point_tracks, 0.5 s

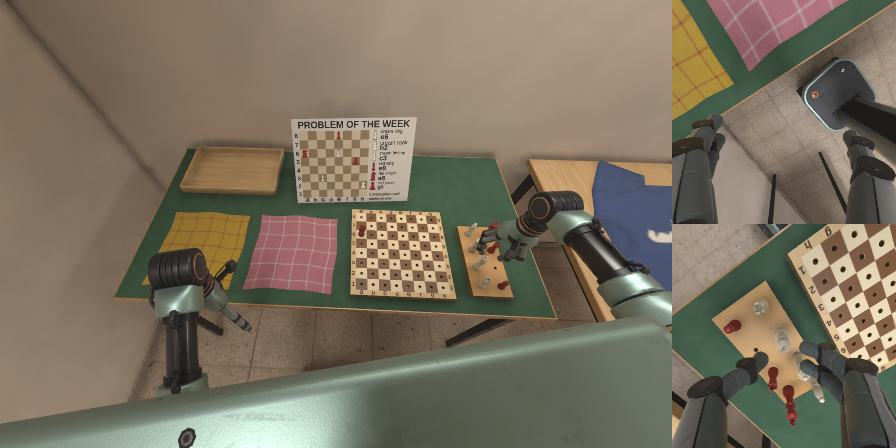R 452 83 776, -6 51 86, -84 -49 23, 34, tips 0 -26 145, 12 25 146, -12 25 146. L -273 206 665, 0 54 84, 80 51 -33, 126, tips 0 75 145, 12 -74 147, -12 -74 147. Base. Head -9 57. Camera 829, 0 -54 -84
0: (519.0, 231.9, 0.673)
1: (501.3, 256.7, 0.769)
2: (483.1, 247.2, 0.782)
3: (0.000, -0.026, 0.145)
4: (0.012, 0.025, 0.146)
5: (-0.012, 0.025, 0.146)
10: (204.8, 290.3, 0.565)
11: (244.8, 325.2, 0.641)
12: (205.6, 289.0, 0.689)
13: (0.000, 0.075, 0.145)
14: (0.012, -0.074, 0.147)
15: (-0.012, -0.074, 0.147)
base: (0.000, 0.000, 0.000)
head: (-0.149, 0.999)

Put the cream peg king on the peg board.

0: (508.8, 240.7, 0.713)
1: (493.2, 263.3, 0.810)
2: (476.0, 254.0, 0.822)
5: (-0.012, 0.026, 0.146)
10: (204.9, 290.3, 0.565)
11: (244.8, 325.2, 0.642)
12: (205.7, 289.0, 0.689)
